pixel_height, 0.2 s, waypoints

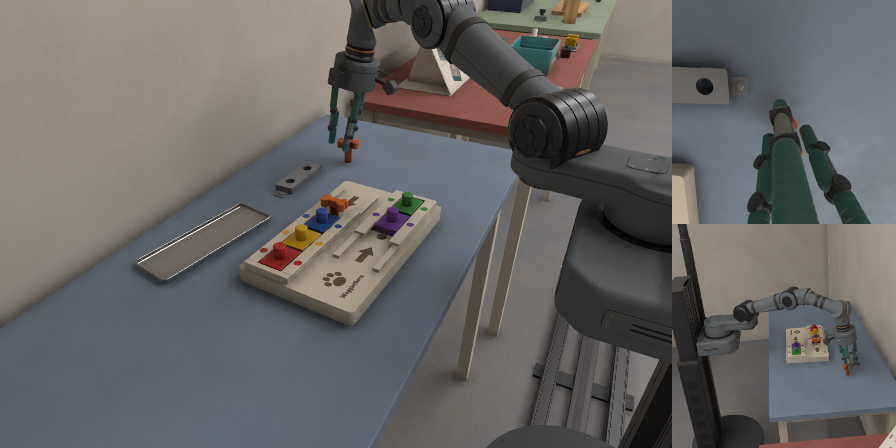R 15 500 1154, -17 99 3, -28 -8 96, 36. Base. Camera 555, 0 54 84, 100 0 0

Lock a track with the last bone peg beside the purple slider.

R342139055500500500477 B500500500
